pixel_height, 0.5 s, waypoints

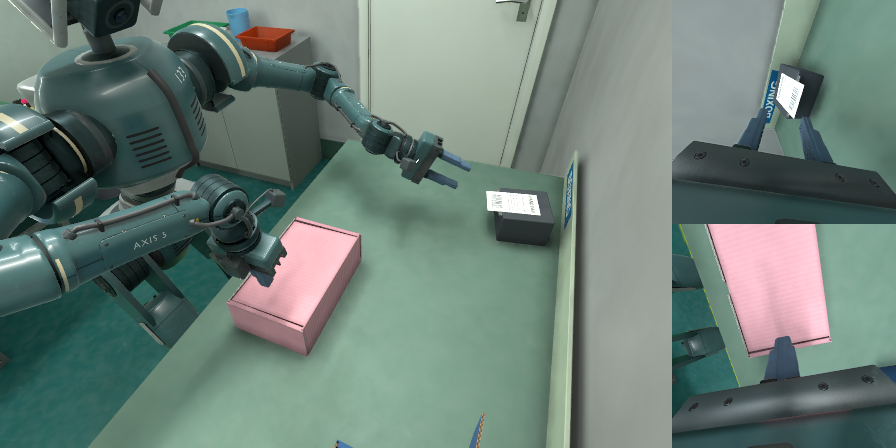R -157 519 450, 10 98 18, 91 -1 -42, 0. L 254 533 755, 89 40 -22, -39 92 10, 45. Base. Camera 676, -4 66 75, 100 6 0

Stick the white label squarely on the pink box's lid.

R264278157 L473192093497500485490 B500500500
